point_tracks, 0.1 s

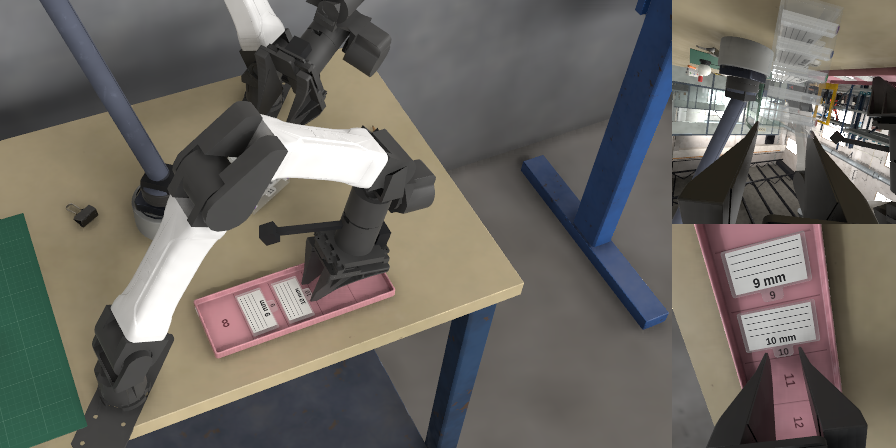R -36 92 1355, -25 69 68, -41 -71 57, 30. L -97 -149 1428, -57 79 -24, 81 47 -36, 50. Camera 1127, 2 -63 -77
0: (330.6, 230.0, 1.273)
1: (317.2, 299.1, 1.341)
2: (303.8, 273.4, 1.369)
10: (316.3, 67.9, 1.456)
11: (289.8, 136.2, 1.415)
12: (254.4, 116.6, 1.441)

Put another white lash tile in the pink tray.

0: (330.7, 228.5, 1.271)
1: (316.8, 298.0, 1.338)
2: (303.3, 272.4, 1.366)
10: (316.3, 67.9, 1.456)
11: (288.8, 135.6, 1.416)
12: (255.3, 117.1, 1.440)
